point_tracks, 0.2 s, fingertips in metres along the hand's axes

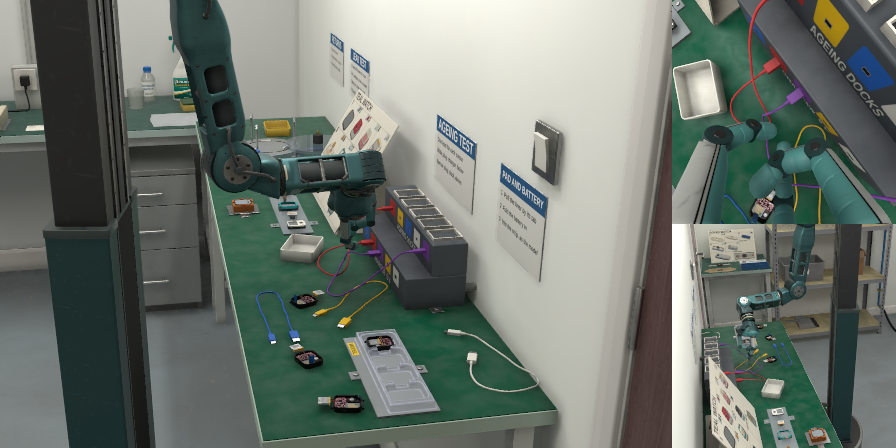R 45 28 1861, 12 72 69, 58 51 -64, 23, tips 0 -19 147, -18 -11 98, -16 9 152. Base. Camera 775, 1 -94 -35
0: (350.3, 194.1, 1.779)
1: (350.6, 231.0, 1.875)
2: (362.6, 241.5, 1.847)
3 thumb: (0.000, -0.019, 0.147)
4 index: (-0.018, -0.011, 0.098)
5 middle: (-0.016, 0.009, 0.152)
base: (0.000, 0.000, 0.000)

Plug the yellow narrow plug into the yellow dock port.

0: (344.1, 191.2, 1.768)
1: (345.6, 228.6, 1.863)
2: (359.9, 237.2, 1.838)
4 index: (-0.019, -0.011, 0.099)
